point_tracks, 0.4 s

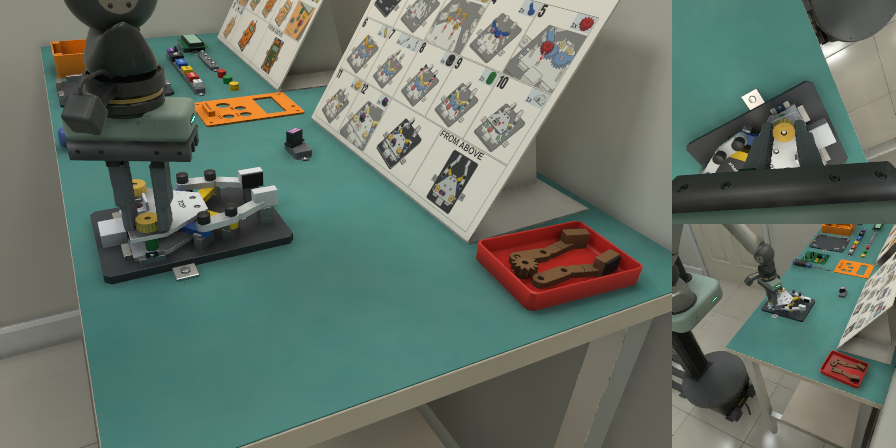R -193 -8 598, -3 85 52, -100 -1 -4, 24. Camera 363, 3 -85 -52
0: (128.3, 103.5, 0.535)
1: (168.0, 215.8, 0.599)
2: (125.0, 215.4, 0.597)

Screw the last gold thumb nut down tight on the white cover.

0: (128.9, 103.3, 0.536)
1: (151.5, 219.7, 0.592)
2: (142.4, 211.8, 0.604)
